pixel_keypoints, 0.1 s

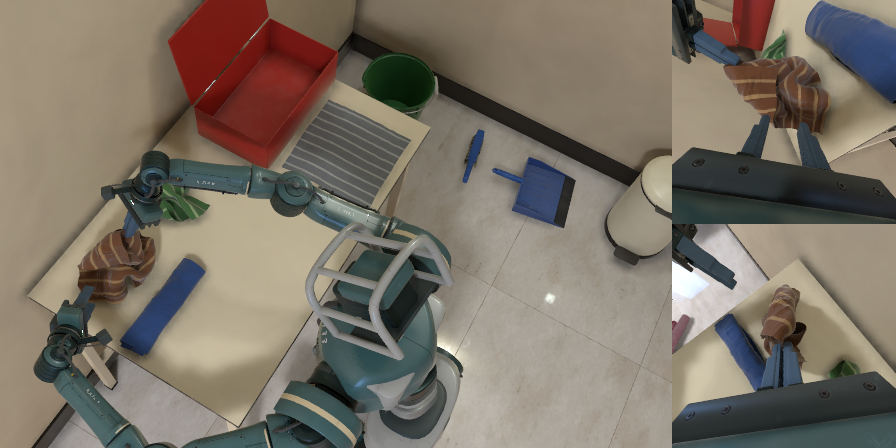R -480 15 1734, -44 64 63, -58 -74 34, 2. L -561 171 1697, 7 -54 84, -13 83 55, 39. Base. Camera 1758, 7 -47 -88

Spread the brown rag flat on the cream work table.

R307449488296508488289494489 L232665497254626496254596496 B500500500
